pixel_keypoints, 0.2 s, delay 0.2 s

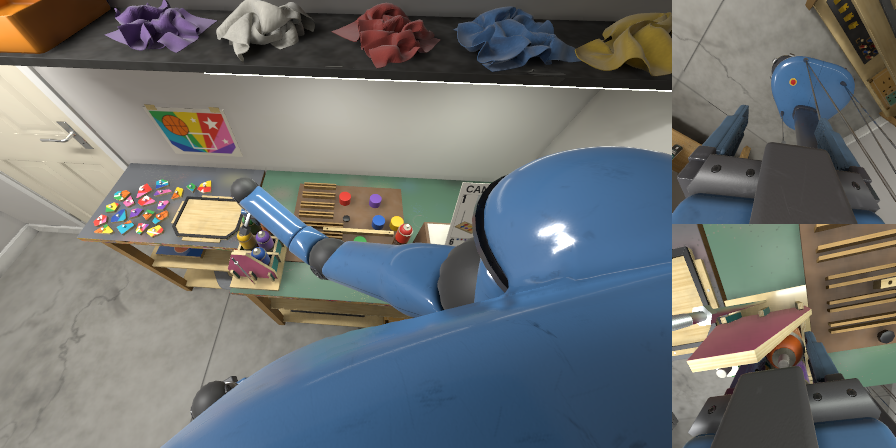R -253 -9 888, 1 37 93, 100 6 -4, 56. L -261 494 701, 0 53 85, 86 -43 27, 94. Base. Head -28 58. Camera 1741, 0 -53 -85

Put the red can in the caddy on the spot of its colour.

R421459434421483443443485443 L394758500 B500500500 E500500
